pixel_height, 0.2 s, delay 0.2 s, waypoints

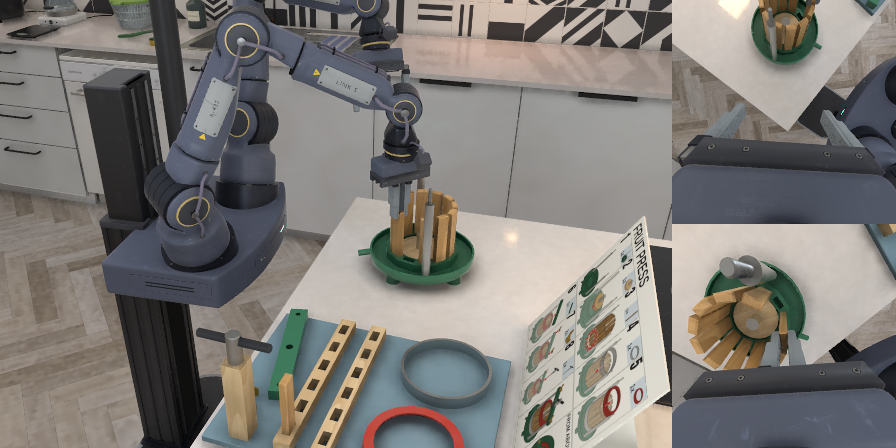R 119 640 1195, 0 100 0, -89 0 -46, 10. L 99 514 1475, 10 91 -39, -97 -1 -26, 110. Base. Camera 789, -1 49 87, 100 1 0

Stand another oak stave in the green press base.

R398210147500500500512 L381103275500499500500 B500501500
